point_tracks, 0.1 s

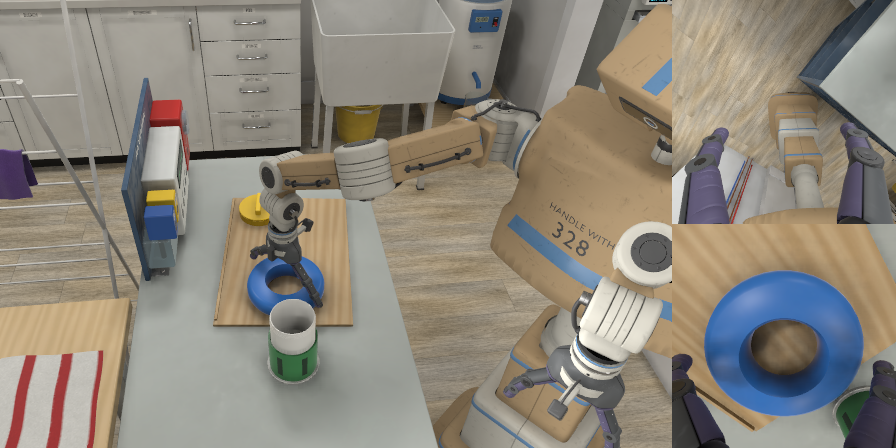R -113 131 1322, -3 73 68, 74 47 -48, 126, tips 0 -102 126, 0 102 129. L 306 273 815, -3 74 68, -74 -47 48, 126, tips 0 75 146, 0 -74 147. Base. Camera 1911, 4 -74 -68
0: (282.5, 243.4, 1.240)
1: (261.8, 265.2, 1.357)
2: (307.8, 299.2, 1.287)
3: (0.000, -0.102, 0.126)
4: (0.000, 0.102, 0.129)
10: (586.0, 372.2, 0.734)
11: (511.1, 389.3, 0.850)
12: (609.2, 456.7, 0.780)
13: (0.000, 0.075, 0.146)
14: (0.000, -0.074, 0.147)
base: (0.000, 0.000, 0.000)

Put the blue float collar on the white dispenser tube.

0: (283.2, 247.1, 1.248)
1: (262.3, 268.4, 1.364)
2: (308.1, 302.5, 1.294)
3: (0.000, -0.101, 0.127)
4: (0.000, 0.103, 0.129)
10: (586.1, 372.3, 0.734)
11: (511.3, 389.3, 0.850)
12: (609.3, 456.7, 0.780)
